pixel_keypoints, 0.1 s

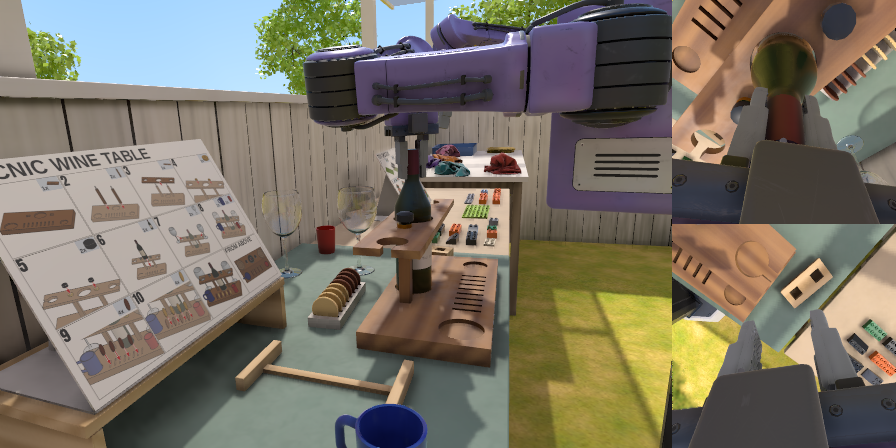R 246 -249 1091, -13 98 14, -47 -19 86, 44. L 152 -104 887, 6 97 23, -98 10 -19, 29. Base. Camera 1153, -5 -97 -24

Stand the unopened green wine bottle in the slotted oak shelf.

R606275499607349499590349499 L573326499566419497583416501 B500500500
